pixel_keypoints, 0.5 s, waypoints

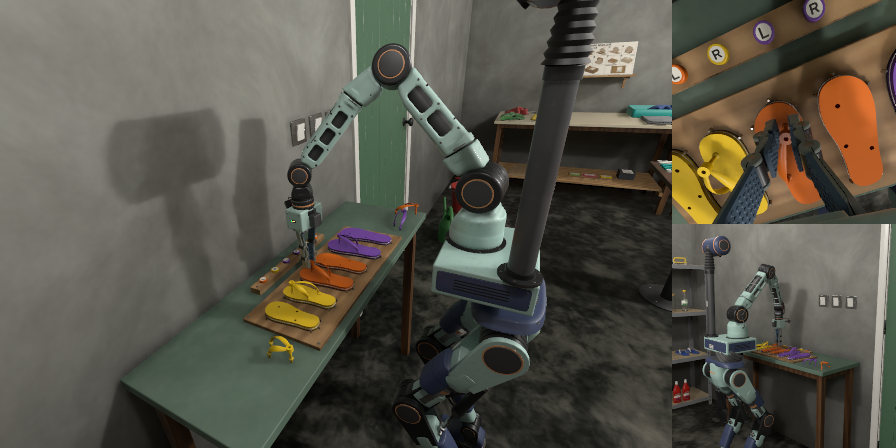R -83 112 1057, 6 90 43, 58 -38 72, 14. Base. Camera 612, -6 -90 -44

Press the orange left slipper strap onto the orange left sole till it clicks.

R469501500467558495477547505 B500500500
